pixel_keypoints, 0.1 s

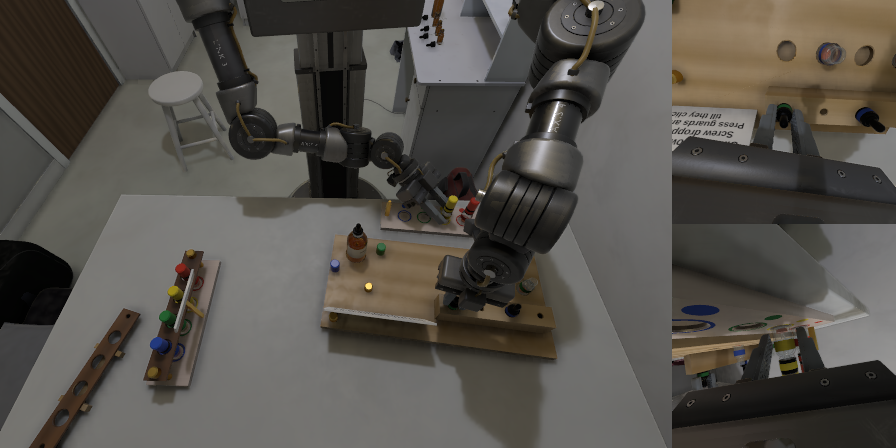R 264 -26 768, 69 70 16, 59 -68 43, 33. L 229 146 599, 1 55 84, 95 25 -18, 20. Base. Camera 666, -1 -54 -84

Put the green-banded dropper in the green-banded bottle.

R574430500600496498612471502 L641574501624615504612611498 B500500500
